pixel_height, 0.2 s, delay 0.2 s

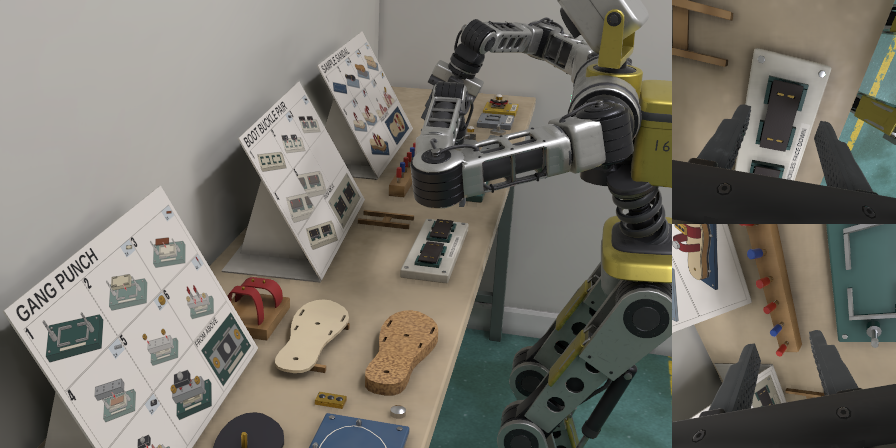R 234 603 2067, -38 92 10, 89 39 -24, 47. L 224 678 1766, 2 100 6, 96 0 -27, 60. Base. Camera 766, 0 38 92, 100 -1 0

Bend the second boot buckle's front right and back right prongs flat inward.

R436118163 L441179145527500492509 B500500500
